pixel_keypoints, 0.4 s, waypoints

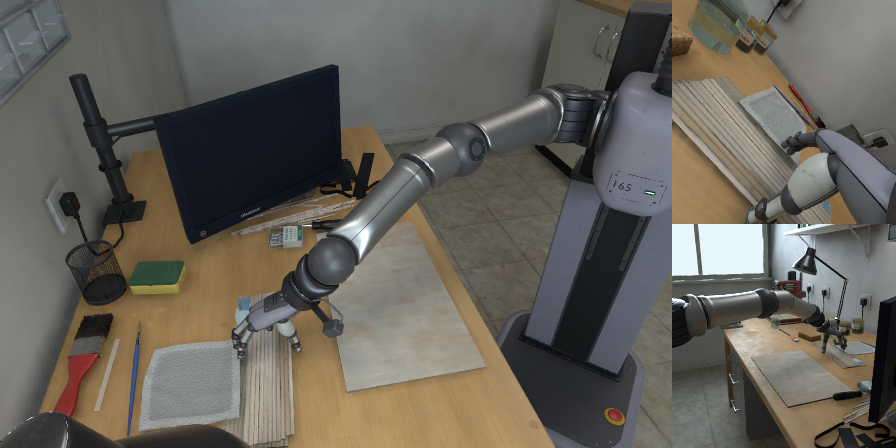R -110 205 778, -5 81 59, -99 2 -10, 78, tips 13 -6 104, 20 84 105, 6 85 105, -8 34 55. Camera 648, -4 -80 -59

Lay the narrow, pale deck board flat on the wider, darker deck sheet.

R464566460486652466422647455t500500500i500500500m500500500r500500500
